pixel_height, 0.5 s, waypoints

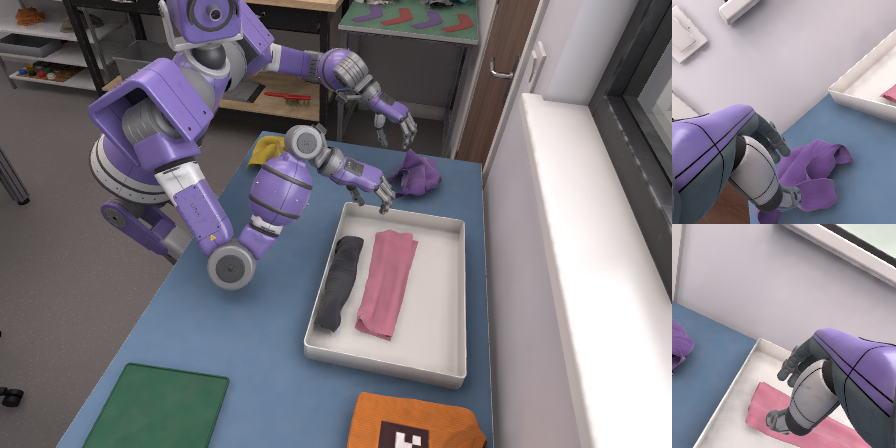R 104 641 745, 28 95 10, 93 -25 -27, 39, tips 15 20 124, 21 74 125, 4 74 126, -13 75 122. L 180 641 987, 21 97 -8, -89 22 40, 39, tips 14 -20 124, 21 -74 125, 4 -74 125, -13 -75 122. Base. Camera 762, 2 69 72, 100 -3 0

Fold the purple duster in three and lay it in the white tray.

R376191121500500500499t500500500i500499500m500499500r500499500 L402138121501523504501t500499500i500501500m500500500r500500500
